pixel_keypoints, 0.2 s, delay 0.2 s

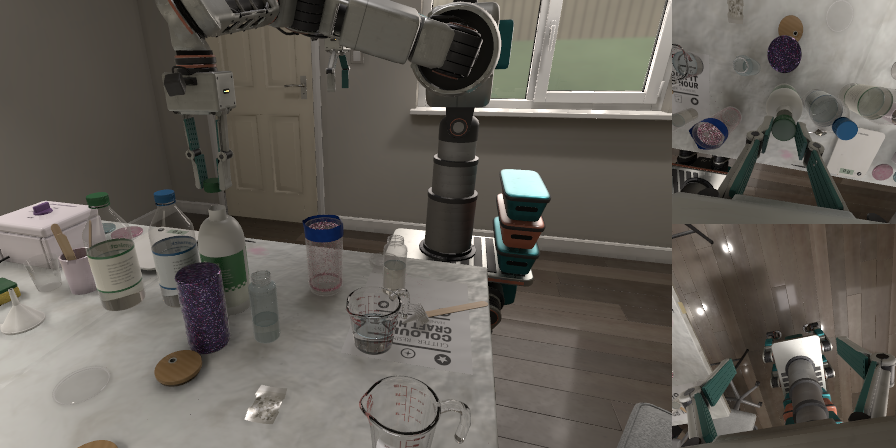R 9 -439 1316, 2 92 39, 30 -38 88, 144. L -222 -83 724, 2 92 39, -96 -10 28, 35. Camera 473, -2 -92 -39

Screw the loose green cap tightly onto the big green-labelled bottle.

R501240500494303497509296503 L368334505373435498382436512
